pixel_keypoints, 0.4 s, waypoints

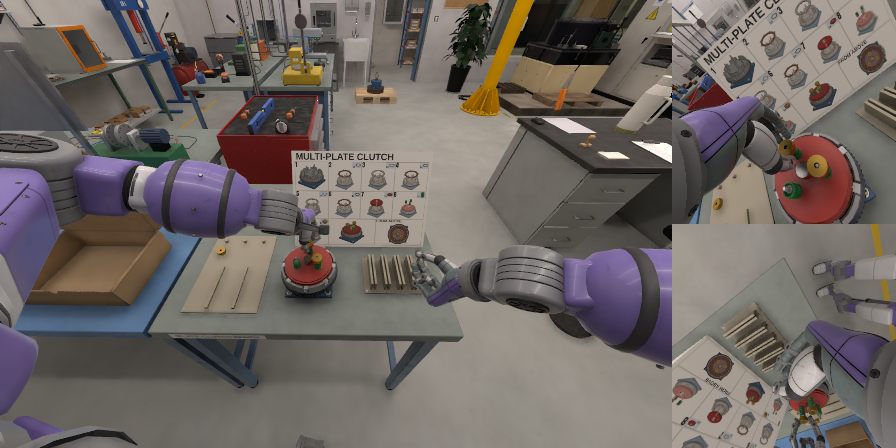R 185 92 501, -38 -38 85, -3 92 39, 14, tips 14 23 124, 24 50 125, 7 52 125, -10 43 56. L -74 48 596, 1 71 70, -11 70 -71, 28, tips 15 -26 124, 24 -68 125, 6 -68 125, -10 -40 66. Base. Head 14 45. Camera 1437, 0 -71 -70

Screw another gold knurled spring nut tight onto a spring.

R627613500583548497580571503t500500500i500500501m500500500r500499501 L466474501476532513467520490t501500500i500501500m501500500r500500500 B500500500
